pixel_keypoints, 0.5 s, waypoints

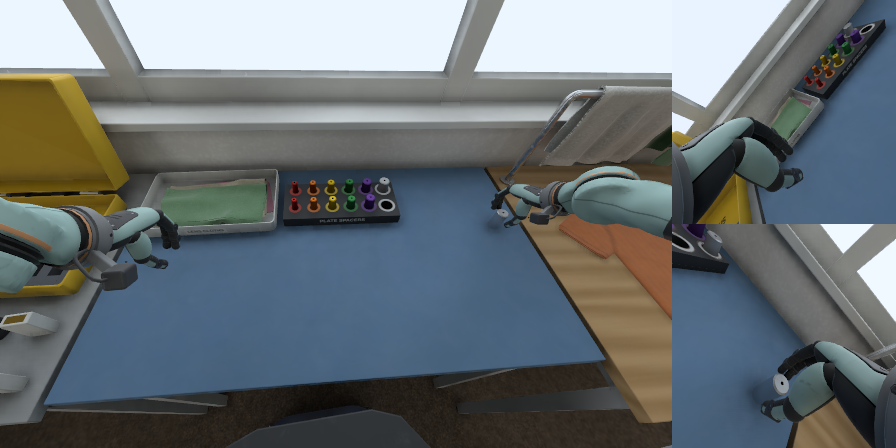R 395 -23 599, -4 57 82, -14 -82 56, 40, tips 12 13 104, 18 66 106, 4 65 106. L -260 44 388, -3 61 79, -4 79 -61, 20, tips 13 -23 105, 18 -55 105, 3 -56 105. Base. Head -8 38. Camera 491, 3 -61 -79

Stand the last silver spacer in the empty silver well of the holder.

R699430501670497506659473496t500505500i500494500m500494500 L279461501324561496337523504t500500500m500500500 B500500500 E499500
